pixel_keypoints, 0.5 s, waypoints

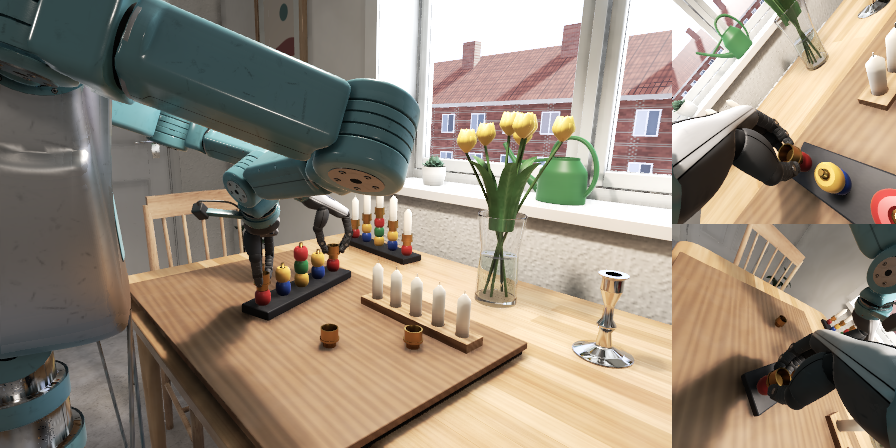R -139 97 809, 0 97 22, 3 -22 97, 21, tips 16 30 123, 24 65 125, 6 67 125. L -7 53 997, 0 97 23, -92 9 -39, 22, tips 15 -29 124, 24 -66 125, 6 -65 125. Base. Camera 374, 0 -97 -23

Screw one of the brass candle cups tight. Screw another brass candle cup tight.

R423482500422579514432574487t501519494i498490497m499491496 L496457501490533512501535488t501492498i499504499m500506498 B500500500
